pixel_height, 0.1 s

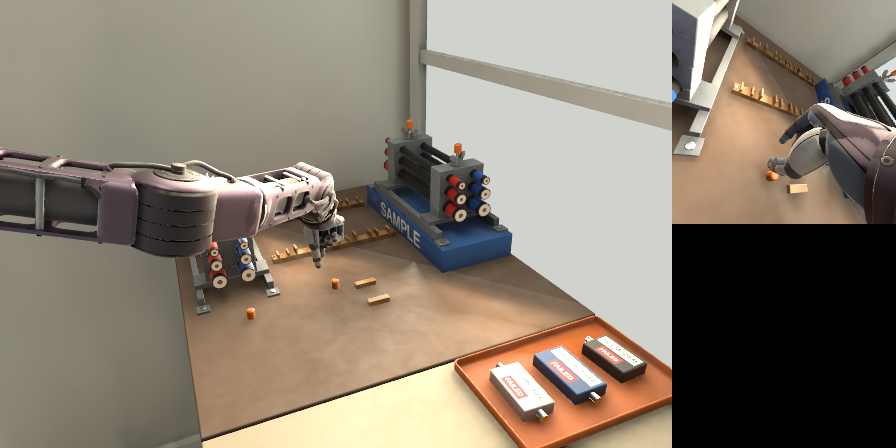R -61 472 818, 0 100 -2, 14 2 99, 13, tips 13 21 104, 13 57 105, 5 36 63, -8 34 56, -18 33 50. Base. Camera 529, -3 44 90, 100 7 0

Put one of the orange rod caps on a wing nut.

R332267042502505500501t499500500i500500500m500501500r500501499l500500500 B500500500
